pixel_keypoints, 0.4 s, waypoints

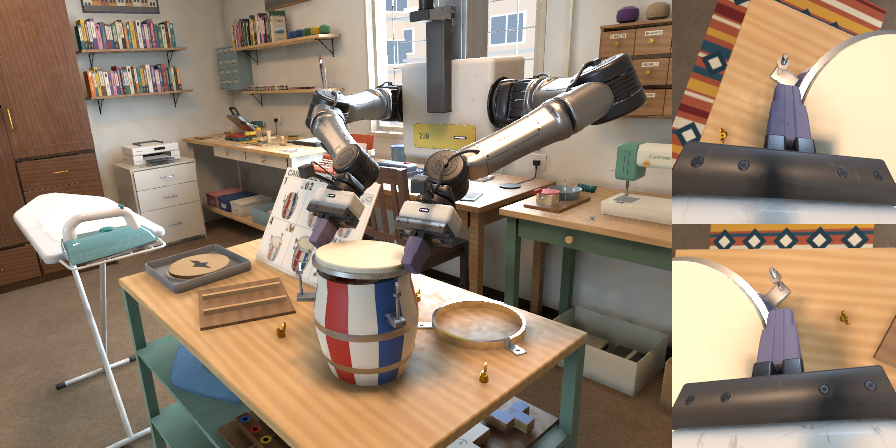R -32 33 962, -42 85 -31, -76 -15 63, 0. L 126 64 833, -41 86 -32, -77 -13 63, 0. Base. Camera 536, -7 -96 -29

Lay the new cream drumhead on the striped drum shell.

R508449497486528497479526497 L597468499566557500577560500 B500500500
